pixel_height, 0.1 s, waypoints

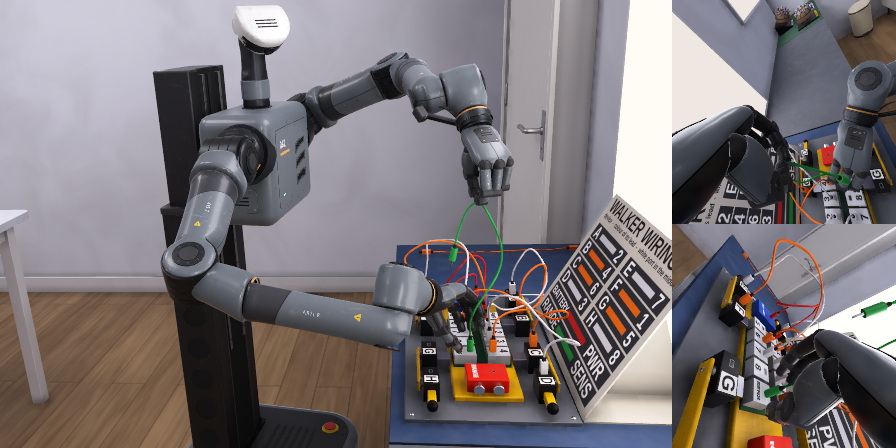R 202 541 1029, 46 88 8, 43 -30 85, 34, tips 17 20 124, 26 71 124, 6 70 125, -15 72 121. L 241 309 1064, 0 100 0, -29 0 96, 0, tips 17 -38 108, 24 -49 109, 6 -45 63, -14 -43 56. Base. Camera 623, -1 30 95, 100 5 0

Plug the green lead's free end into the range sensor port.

R438308131486495500497t500503500i500500500m500500500r500498500 L480203314500502500501t502489494i499510493m500501501r500500500
